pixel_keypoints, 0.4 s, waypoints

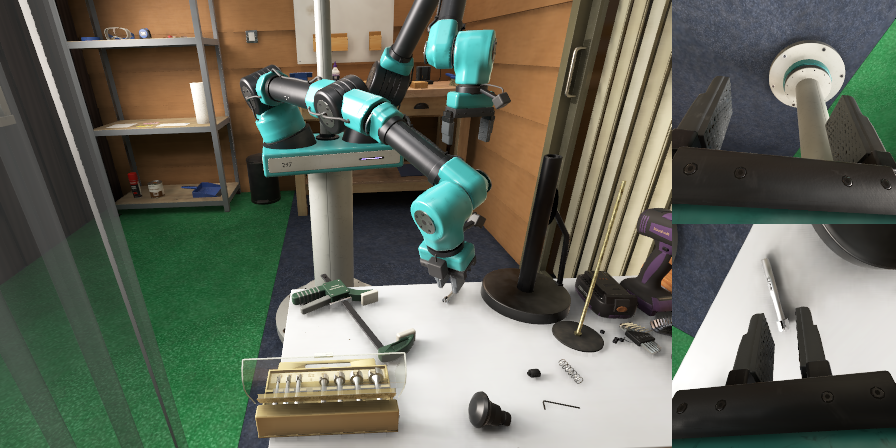R 241 119 783, 29 76 59, 73 23 -65, 23. L 315 -211 903, 3 91 42, -99 9 -14, 84. Camera 496, -3 -91 -42

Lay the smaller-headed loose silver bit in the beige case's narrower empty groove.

R608532540605586538624598533
